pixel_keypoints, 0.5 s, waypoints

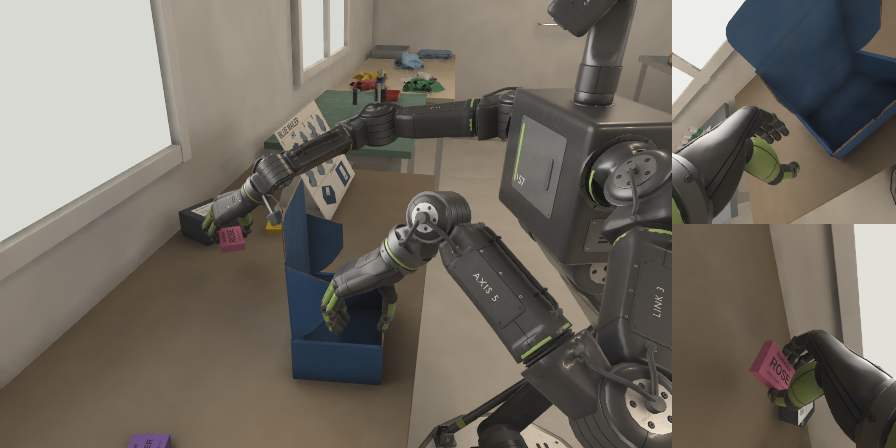R -253 27 1175, -15 57 81, -95 14 -27, 50, tips 15 14 124, 21 79 126, 4 79 125, -13 73 122, -27 75 109. L 41 148 754, 2 90 43, 95 11 -28, 45, tips 15 -17 124, 21 -76 126, 4 -76 125, -12 -78 122, -27 -79 109. Base. Camera 1435, 0 -90 -44

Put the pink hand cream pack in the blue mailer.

R392471498406513497382518500t501514498i500490499m500494499r500500500l500500500 L524542498544649499506639497t500500500i500500500m500501501r500500500l499500500 B435553433
